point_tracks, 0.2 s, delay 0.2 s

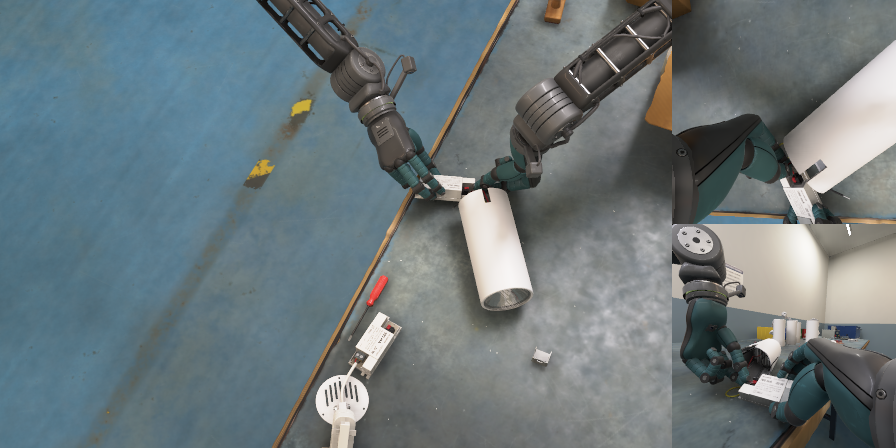R 162 -68 1550, 64 68 36, -11 54 -83, 34, tips 17 23 124, 24 73 125, 7 71 125, -10 43 56. L 238 -61 1533, -72 30 63, -70 -28 -66, 0, tips 15 -43 124, 17 -53 126, 7 -44 68, -10 -41 61. Base. Camera 1352, -8 -49 -87
0: (387.8, 130.0, 1.507)
1: (433.4, 173.8, 1.572)
2: (432.8, 190.3, 1.527)
3: (0.017, 0.023, 0.124)
4: (0.024, 0.073, 0.125)
5: (0.007, 0.071, 0.125)
6: (-0.010, 0.043, 0.056)
10: (544.3, 160.8, 1.458)
11: (477.5, 183.9, 1.527)
12: (484.8, 187.6, 1.540)
13: (0.015, -0.043, 0.124)
14: (0.017, -0.053, 0.126)
15: (0.007, -0.044, 0.068)
16: (-0.010, -0.041, 0.061)
base: (0.000, 0.000, 0.000)

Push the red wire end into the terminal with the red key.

0: (389.4, 130.5, 1.512)
1: (434.5, 176.3, 1.572)
2: (434.2, 188.2, 1.539)
3: (0.014, 0.054, 0.113)
4: (0.022, 0.052, 0.120)
5: (0.006, 0.054, 0.119)
10: (544.5, 160.1, 1.459)
11: (477.8, 183.2, 1.528)
12: (485.1, 187.0, 1.542)
13: (0.015, -0.048, 0.123)
14: (0.018, -0.045, 0.124)
16: (-0.010, -0.042, 0.061)
